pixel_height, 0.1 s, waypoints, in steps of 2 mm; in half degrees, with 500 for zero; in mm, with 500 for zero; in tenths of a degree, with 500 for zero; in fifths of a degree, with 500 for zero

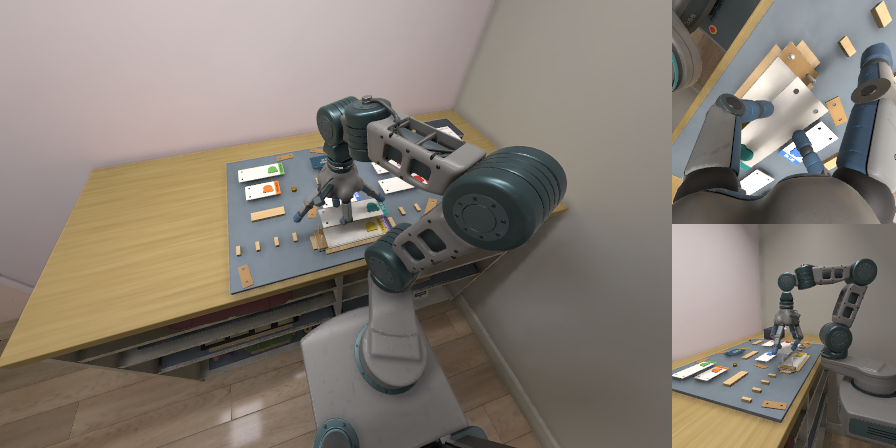R 10 493 416, 0 100 2, -29 -2 96, 43, tips 0 -31 157, 117 0 144, 0 30 158, -120 0 142. Base. Head -17 53. Camera 1545, 0 80 60, 100 0 0

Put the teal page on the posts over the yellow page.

R334220525499500500485t500502500i501500499m500497500r499500499 B500500500 E498497
